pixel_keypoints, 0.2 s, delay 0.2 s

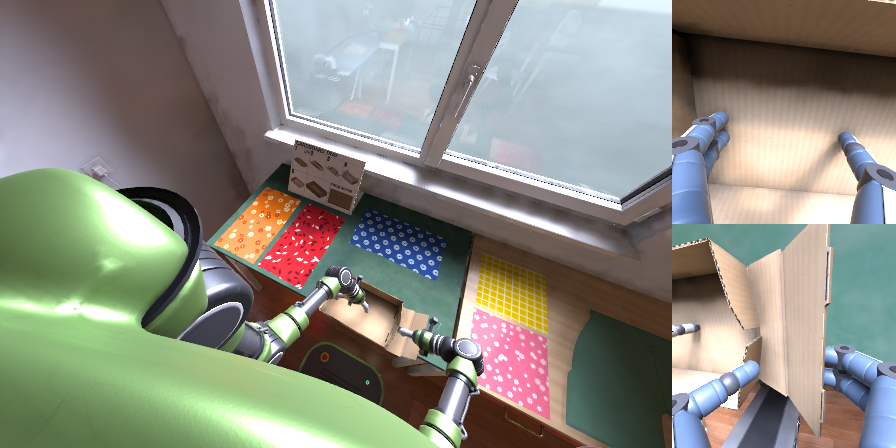R 281 434 851, -17 38 91, 88 48 -3, 46, tips 0 -32 129, 12 31 130, -12 31 131. L 69 342 970, -1 56 83, 89 39 -25, 120, tips 0 69 145, 12 -68 147, -12 -68 147. Base. Camera 1010, 0 -57 -82

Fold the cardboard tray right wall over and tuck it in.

R584654502564649503577660499t500501501i500497499m500500500 L517605507528628507502607504t500499500i500504501m500505501 B500500500
